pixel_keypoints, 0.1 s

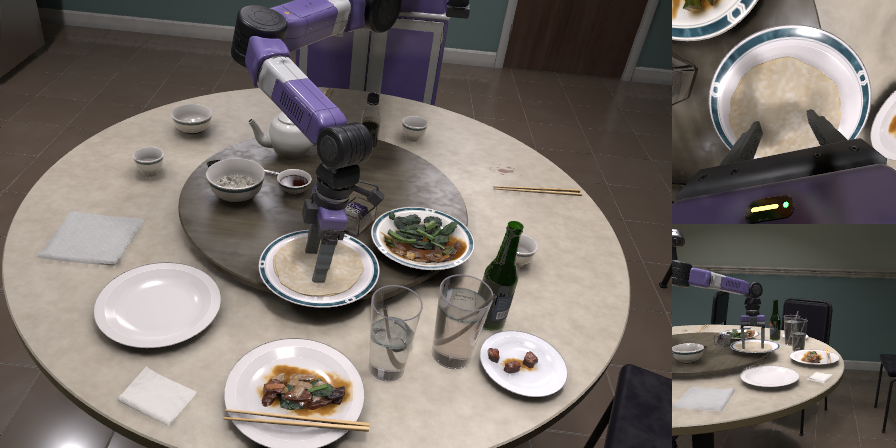R -40 74 1254, -21 81 55, 19 59 -78, 77. Camera 822, 6 -81 -59

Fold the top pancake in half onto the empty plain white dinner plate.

R491480500475531502483581499
